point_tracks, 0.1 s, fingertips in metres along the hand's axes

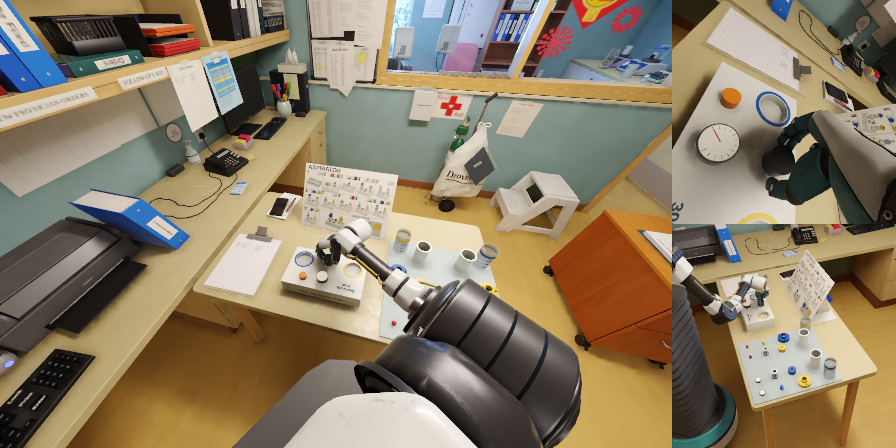R -27 133 869, 1 70 71, -85 -36 37, 47, tips 15 16 124, 24 77 125, 6 78 125, -9 40 66, -22 40 59. Base. Head -43 45. Camera 1561, 0 -70 -71
0: (326.7, 237.1, 0.783)
1: (335.3, 261.0, 0.857)
2: (320.8, 253.8, 0.881)
3 thumb: (0.015, 0.016, 0.124)
4 index: (0.024, 0.077, 0.125)
5 middle: (0.006, 0.078, 0.125)
6 ring: (-0.009, 0.040, 0.066)
7 little: (-0.022, 0.040, 0.059)
base: (0.000, 0.000, 0.000)
head: (-0.747, 0.786)

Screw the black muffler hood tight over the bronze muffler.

0: (327.0, 236.6, 0.784)
1: (336.4, 258.1, 0.866)
2: (319.4, 256.1, 0.872)
4 index: (0.024, 0.078, 0.125)
